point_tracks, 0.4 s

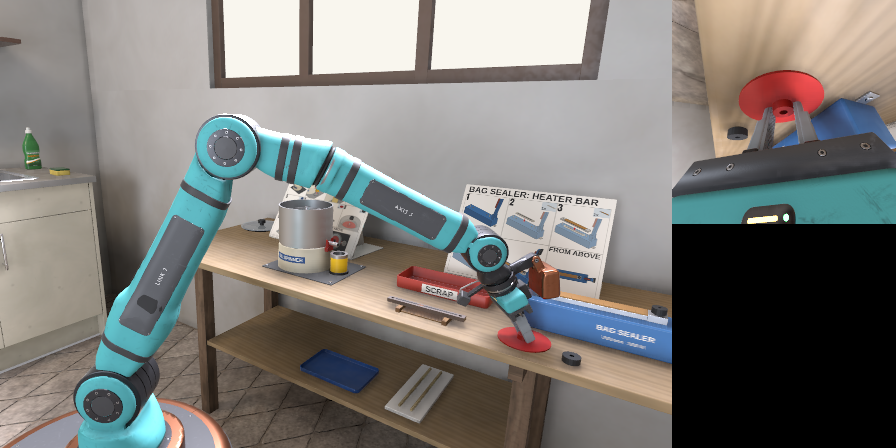R 415 238 964, 49 84 24, -6 -24 97, 27. Base. Camera 470, 2 -97 -24
0: (501.6, 287.5, 0.936)
1: (528.8, 336.4, 0.942)
2: (518.7, 326.2, 0.987)
base: (0.000, 0.000, 0.000)

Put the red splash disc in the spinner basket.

0: (503.0, 278.6, 0.931)
1: (527.3, 324.9, 0.949)
2: (522.9, 320.6, 0.969)
